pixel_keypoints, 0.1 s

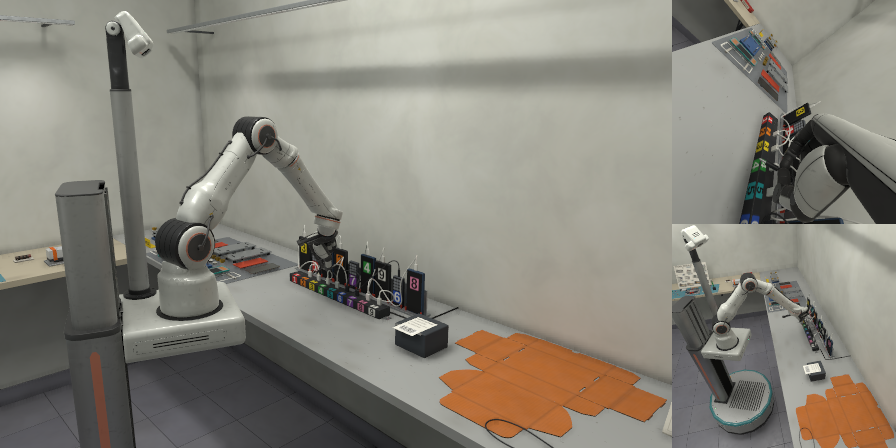R -41 163 2010, 23 86 45, -41 -33 85, 0, tips 24 56 155, 27 74 157, 9 64 89, -14 61 80, -31 59 73. Base. Camera 1538, -1 -97 -24

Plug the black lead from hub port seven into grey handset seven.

R485514506499553509497549509t501510495i502491494m500500500r500501500l501500501 B500500500
